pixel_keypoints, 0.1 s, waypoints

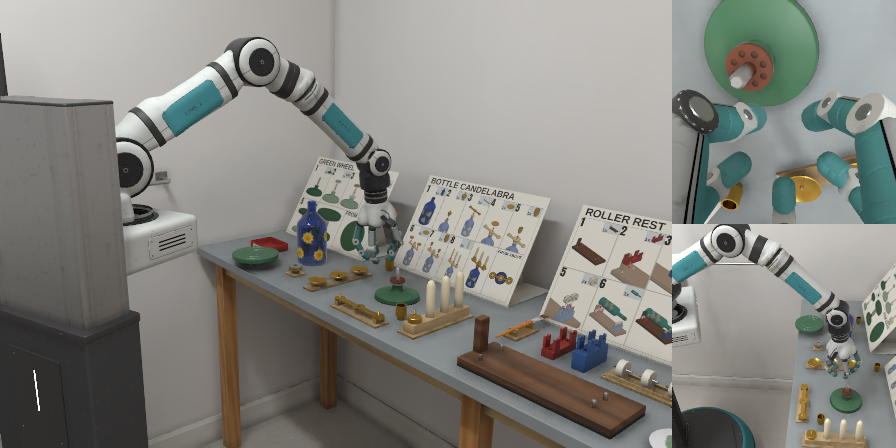R 116 79 1645, 9 93 34, -77 -15 62, 50, tips 0 -33 147, 31 -10 147, 19 27 147, -19 26 147, -31 -10 147. Camera 601, 1 -97 -25

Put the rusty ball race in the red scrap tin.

R563484490573555481549546485t500500500i501500500m500500500r499501500l501500500
